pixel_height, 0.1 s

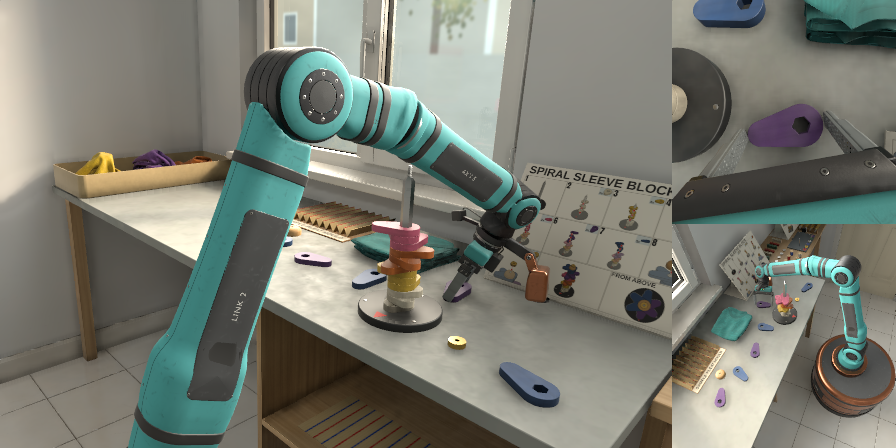R 281 447 1069, -37 91 21, 49 0 87, 105. Base. Camera 467, 1 28 96, 100 -3 0

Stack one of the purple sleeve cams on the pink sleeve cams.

R456286018500500500488 B500500500
